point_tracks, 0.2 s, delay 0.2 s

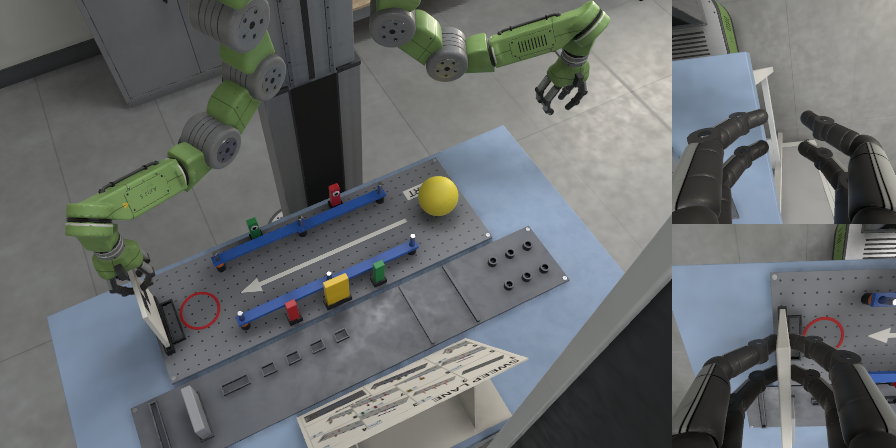R -432 124 1309, 5 52 86, 90 -39 18, 3, tips 18 -10 146, 18 9 146, -18 10 146, -18 -10 146. L 560 -308 1541, 5 52 86, 95 -28 11, 32, tips 18 24 147, 18 -24 146, -18 -24 147, -18 24 146. Base. Camera 1325, -5 -52 -85
0: (114.8, 253.9, 1.207)
1: (129.6, 282.4, 1.307)
2: (140.0, 278.0, 1.311)
3: (0.018, -0.010, 0.146)
4: (0.018, 0.009, 0.146)
5: (-0.018, 0.010, 0.146)
6: (-0.018, -0.010, 0.146)
10: (568.7, 66.9, 1.438)
11: (564.9, 99.1, 1.544)
12: (546.3, 104.3, 1.538)
13: (0.018, 0.024, 0.147)
14: (0.018, -0.024, 0.146)
15: (-0.018, -0.024, 0.147)
16: (-0.018, 0.024, 0.146)
base: (0.000, 0.000, 0.000)

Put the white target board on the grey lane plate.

0: (115.7, 256.3, 1.209)
1: (131.2, 284.3, 1.310)
2: (140.1, 280.6, 1.313)
3: (0.018, 0.014, 0.133)
4: (0.018, -0.027, 0.123)
5: (-0.018, -0.025, 0.123)
6: (-0.018, 0.025, 0.123)
10: (568.7, 66.9, 1.438)
11: (564.8, 99.1, 1.544)
12: (546.3, 104.3, 1.538)
15: (-0.018, -0.023, 0.146)
16: (-0.018, 0.023, 0.146)
